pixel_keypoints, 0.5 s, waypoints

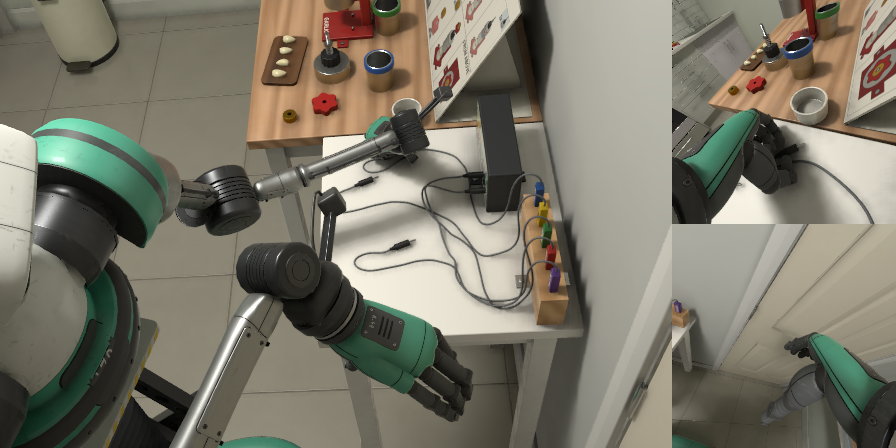R 74 159 835, 11 59 80, 96 15 -25, 96, tips 15 -12 123, 21 106 124, 4 106 125, -13 107 122, -28 104 102. L 125 -143 1549, 31 42 86, 67 54 -51, 10, tips 17 -27 106, 18 -62 108, 6 -43 74, -10 -40 66, -21 -39 59. Base. Camera 2025, -12 -59 -80

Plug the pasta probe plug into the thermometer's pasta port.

R564636501516704501622735501 L546345502565398503557388501t500500501i501509500m500500499r500500500l500500500 B500500500
